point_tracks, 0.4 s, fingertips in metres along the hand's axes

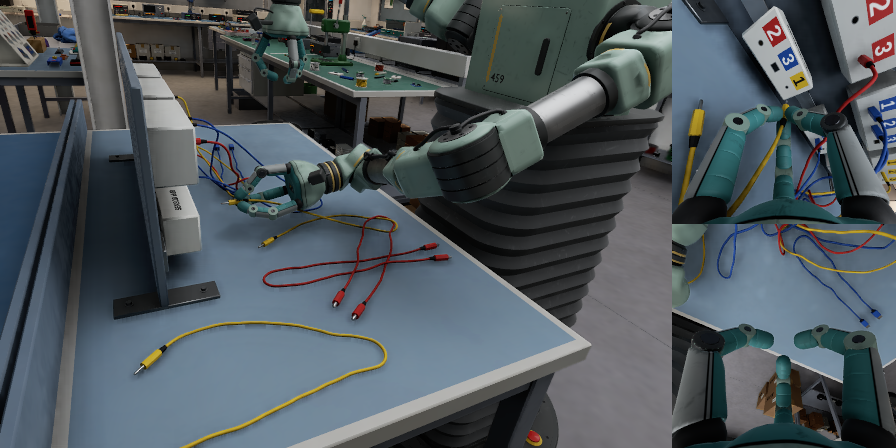R -112 -307 918, -8 89 45, -43 -44 79, 26, tips 0 -21 132, 18 11 132, -19 10 133. L -164 -42 751, -90 28 -33, -8 -85 -52, 4, tips 0 10 146, 9 -5 146, -8 -5 146. Base. Camera 384, 8 -89 -46
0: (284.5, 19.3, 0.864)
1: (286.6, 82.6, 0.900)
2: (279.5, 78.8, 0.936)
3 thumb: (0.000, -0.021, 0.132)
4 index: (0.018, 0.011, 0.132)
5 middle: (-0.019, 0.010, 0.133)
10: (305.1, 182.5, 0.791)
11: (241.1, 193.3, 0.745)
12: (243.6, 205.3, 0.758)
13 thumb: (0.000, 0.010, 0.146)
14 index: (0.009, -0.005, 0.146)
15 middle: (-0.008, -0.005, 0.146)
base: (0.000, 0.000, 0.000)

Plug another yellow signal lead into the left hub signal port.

0: (284.8, 19.1, 0.865)
1: (286.9, 82.3, 0.901)
2: (279.8, 78.5, 0.937)
3 thumb: (0.000, -0.020, 0.132)
4 index: (0.018, 0.010, 0.133)
5 middle: (-0.019, 0.010, 0.132)
10: (291.6, 187.5, 0.783)
11: (226.2, 200.1, 0.738)
12: (228.6, 210.1, 0.749)
13 thumb: (0.000, 0.001, 0.142)
14 index: (-0.002, 0.002, 0.139)
15 middle: (0.001, 0.001, 0.140)
